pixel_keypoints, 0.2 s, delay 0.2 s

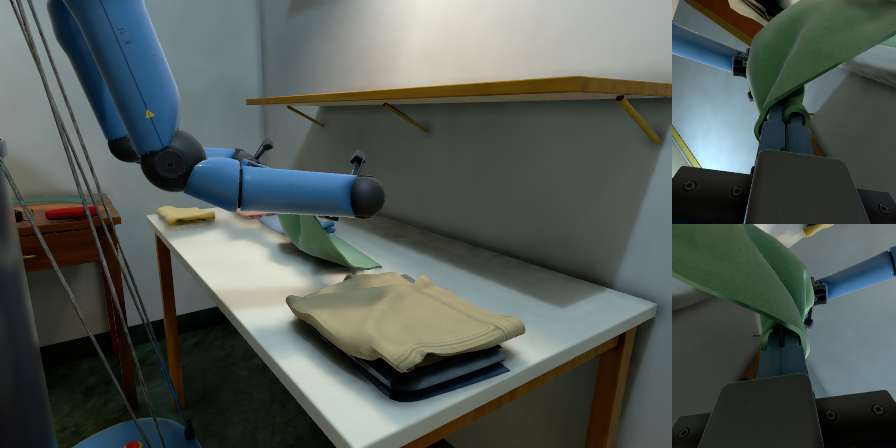R -47 -58 967, -44 -5 90, -86 -26 -43, 3. L -160 -107 1158, 62 37 -70, 68 19 71, 6. Base. Camera 350, 0 -97 -25

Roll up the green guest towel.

R503461503482465501475459504 L419421501444446505436436499 B500500500
